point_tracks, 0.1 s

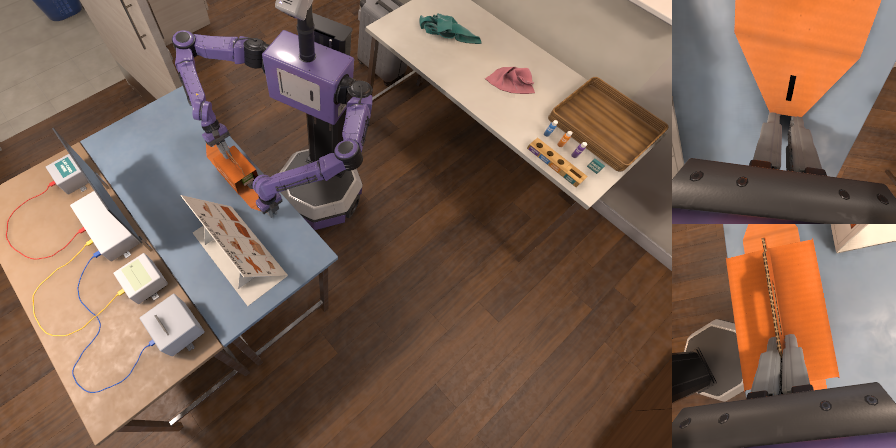R -461 -294 1770, 31 73 61, -76 57 -29, 6. L -269 -48 1759, -1 44 90, 77 -57 29, 12. Base. Camera 1574, 1 -44 -90
0: (212.3, 129.2, 1.696)
1: (228.8, 152.0, 1.774)
2: (223.6, 155.3, 1.766)
10: (267.3, 197.4, 1.651)
11: (274.3, 209.5, 1.763)
12: (268.1, 213.8, 1.754)
base: (0.000, 0.000, 0.000)

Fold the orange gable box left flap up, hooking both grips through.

0: (212.7, 129.7, 1.696)
1: (228.6, 152.9, 1.773)
2: (224.6, 155.4, 1.767)
10: (266.4, 194.7, 1.628)
11: (272.6, 205.8, 1.743)
12: (266.3, 210.1, 1.734)
